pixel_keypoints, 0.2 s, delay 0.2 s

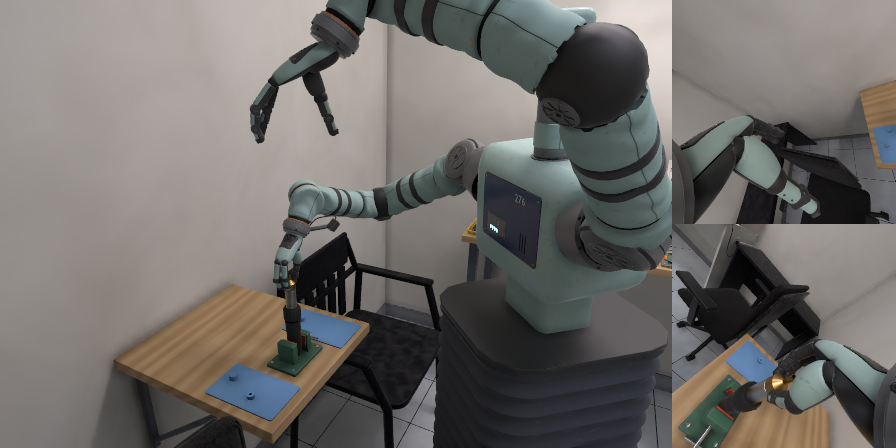R -107 138 1068, 3 93 36, -53 32 -78, 17, tips 11 24 104, 20 54 105, 7 55 105. L -53 -126 626, 3 93 37, 98 -10 17, 81, tips 13 10 103, 18 -89 104, 3 -90 105. Base. Camera 722, -3 -93 -36

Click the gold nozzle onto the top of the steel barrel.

R449515500456582495450588506t506533484i497482493m498484493 L453217501495357500422364500 B500500500
